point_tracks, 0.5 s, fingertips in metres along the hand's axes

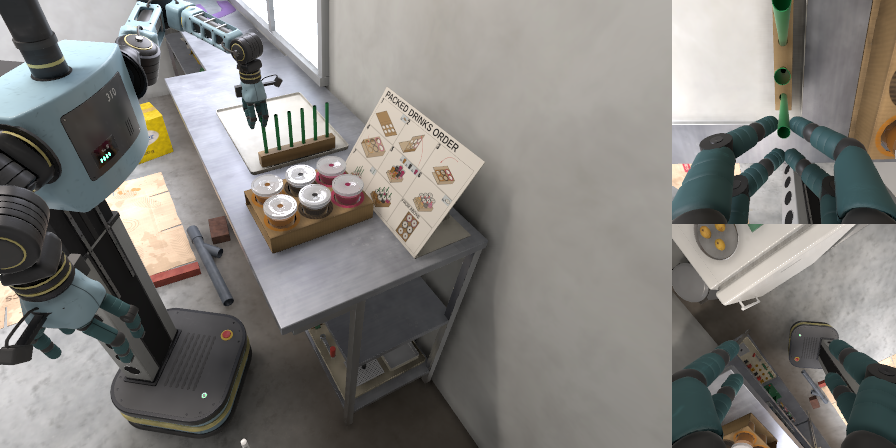R -334 162 558, -1 71 70, -100 -5 3, 84, tips 18 -50 132, 19 50 131, -19 50 131, -19 -50 131. L -242 -312 1229, -1 71 70, 44 63 -64, 9, tips 18 12 131, 19 -13 131, -19 -6 132, -19 8 132. Base. Camera 1698, 1 -71 -70
0: (52.8, 288.1, 0.473)
1: (131.3, 341.6, 0.556)
2: (57.7, 337.6, 0.559)
3 thumb: (0.018, -0.050, 0.132)
4 index: (0.019, 0.050, 0.131)
5 middle: (-0.019, 0.050, 0.131)
6 ring: (-0.019, -0.050, 0.131)
10: (250.7, 83.3, 1.145)
11: (257.4, 123.2, 1.220)
12: (254.4, 118.7, 1.239)
13 thumb: (0.018, 0.012, 0.131)
14 index: (0.019, -0.013, 0.131)
15 middle: (-0.019, -0.006, 0.132)
16 ring: (-0.019, 0.008, 0.132)
base: (0.000, 0.000, 0.000)

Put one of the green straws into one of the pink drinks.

0: (52.9, 288.1, 0.473)
1: (131.4, 341.7, 0.556)
2: (57.7, 337.7, 0.559)
5 middle: (-0.019, 0.050, 0.132)
10: (250.6, 82.6, 1.144)
11: (256.9, 121.8, 1.222)
12: (254.8, 118.7, 1.235)
13 thumb: (0.018, 0.008, 0.130)
14 index: (0.019, -0.007, 0.129)
15 middle: (-0.019, 0.000, 0.129)
16 ring: (-0.019, 0.003, 0.129)
